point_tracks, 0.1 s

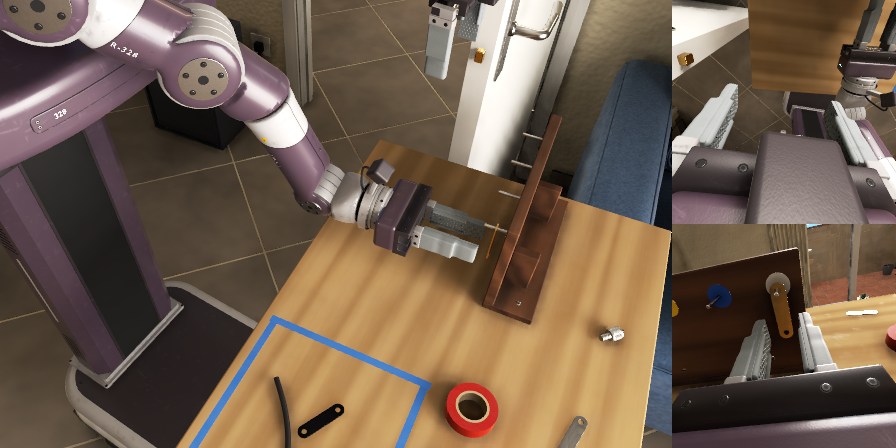R 180 21 783, 91 33 -27, -42 68 -60, 32. L 155 -233 778, -1 66 75, -53 64 -56, 94. Base. Camera 702, 1 -66 -75
0: (386.6, 209.9, 0.815)
1: (476.0, 225.5, 0.798)
2: (464.8, 252.8, 0.767)
10: (468.4, -43.8, 0.688)
11: (433.6, 68.0, 0.746)
12: (469.3, 27.4, 0.810)
base: (0.000, 0.000, 0.000)

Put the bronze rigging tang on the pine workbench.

0: (390.2, 211.1, 0.814)
1: (479.8, 226.8, 0.797)
2: (468.9, 254.2, 0.766)
10: (468.4, -43.7, 0.688)
11: (433.5, 68.2, 0.746)
12: (469.3, 27.5, 0.810)
base: (0.000, 0.000, 0.001)
